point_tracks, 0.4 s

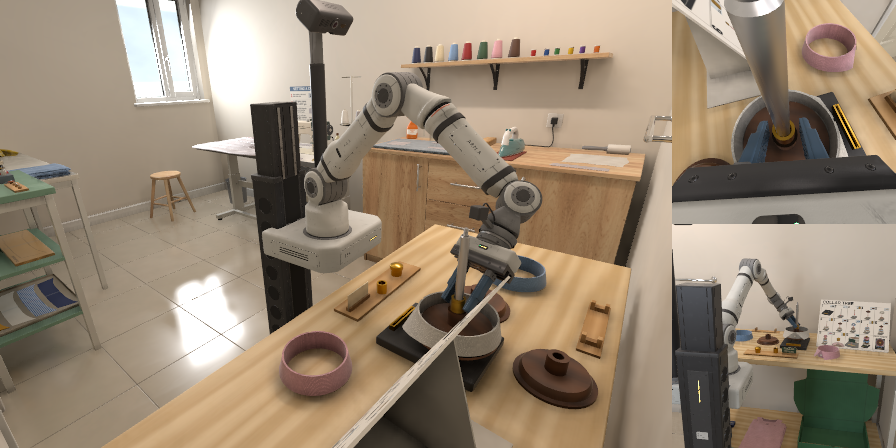R 227 142 679, -56 82 -13, -59 -28 76, 37. Base. Camera 500, -3 -93 -36
0: (490.1, 245.9, 0.694)
1: (471.0, 306.5, 0.657)
2: (445.0, 292.9, 0.700)
base: (0.000, 0.000, 0.000)

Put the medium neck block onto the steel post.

0: (502.6, 224.2, 0.707)
1: (486.8, 283.7, 0.667)
2: (455.9, 269.5, 0.717)
